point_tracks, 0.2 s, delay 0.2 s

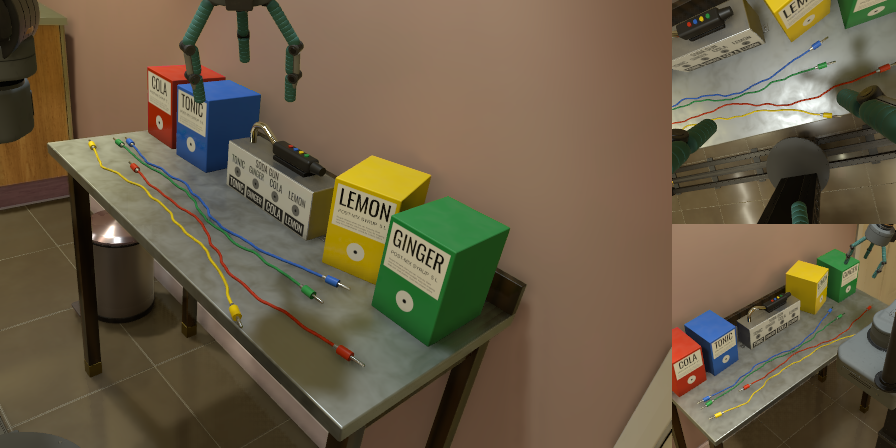R -131 -199 790, -7 70 71, 92 32 -23, 128. Camera 605, 15 -87 -47
0: (239.6, 4.2, 0.704)
1: (200.3, 72.4, 0.807)
2: (290.4, 99.3, 0.773)

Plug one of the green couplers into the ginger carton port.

0: (273.5, 46.8, 0.803)
1: (240.4, 103.9, 0.911)
2: (322.8, 122.5, 0.875)
